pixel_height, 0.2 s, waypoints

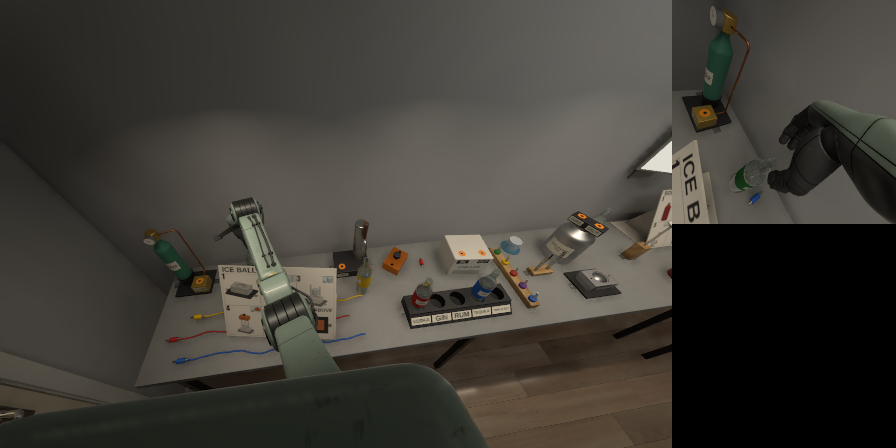R -352 706 593, 0 100 0, -61 0 79, 50, tips 19 22 149, 27 90 150, 6 91 150, -16 91 146. Base. Head 83 46. Camera 982, 0 72 69, 100 0 0

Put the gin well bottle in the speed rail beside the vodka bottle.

R244241263500500500492t500506500i500496500m500495500r500495500 B500500500
